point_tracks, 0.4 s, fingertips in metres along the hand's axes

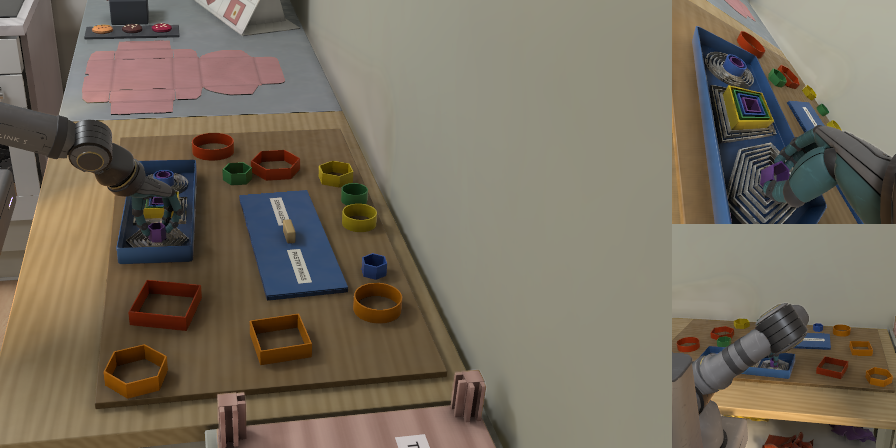R -309 6 1483, -4 86 51, 79 -29 55, 22, tips 14 21 105, 18 55 105, 3 56 105. Base. Camera 1661, 3 -87 -50
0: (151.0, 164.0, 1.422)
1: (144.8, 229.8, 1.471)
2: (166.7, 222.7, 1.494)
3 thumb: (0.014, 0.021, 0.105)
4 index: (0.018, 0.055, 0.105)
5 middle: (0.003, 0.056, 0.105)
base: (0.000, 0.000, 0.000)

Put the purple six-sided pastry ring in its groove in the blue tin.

0: (151.0, 167.3, 1.425)
1: (148.6, 231.7, 1.478)
2: (163.0, 227.0, 1.493)
3 thumb: (0.015, 0.032, 0.102)
4 index: (0.017, 0.047, 0.103)
5 middle: (0.003, 0.053, 0.105)
